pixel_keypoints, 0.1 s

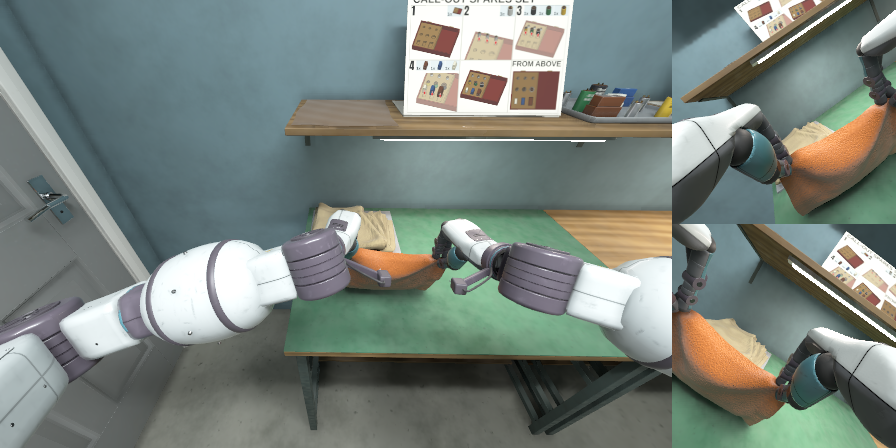R 254 80 609, -2 48 88, -6 -88 48, 0, tips 21 46 154, 29 67 156, 5 64 155. L 28 61 603, 7 47 88, -16 87 -46, 0, tips 20 -47 154, 27 -60 154, 6 -65 156. Base. Head 0 37. Camera 1402, 0 -80 -60

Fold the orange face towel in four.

R627533496606573491602561492t503524491i500480492m501493496 L509520497510560492511549494t504475491i501513494m501510494 B500500500
